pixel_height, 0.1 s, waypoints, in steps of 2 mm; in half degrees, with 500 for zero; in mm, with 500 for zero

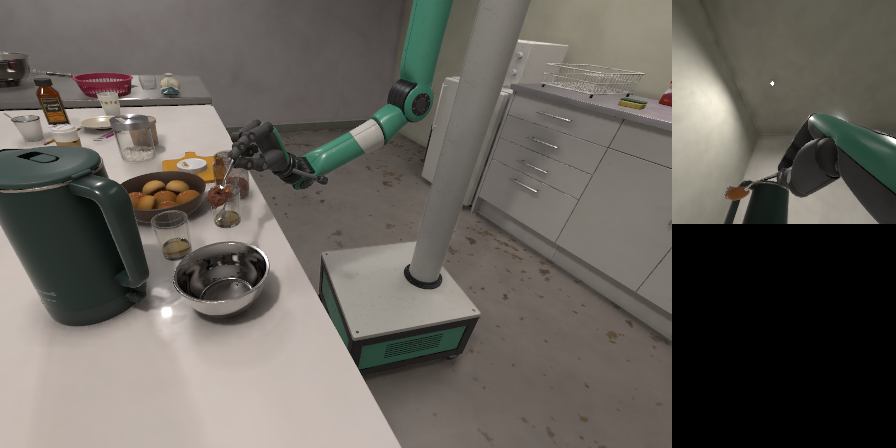R -175 252 597, -44 2 -90, -17 -98 6, 0, tips 21 52 152, 25 68 154, 9 56 79. Camera 1185, 4 55 84, 100 -8 0

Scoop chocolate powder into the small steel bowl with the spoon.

R234172464498502499501t507525489i505475488m500500500
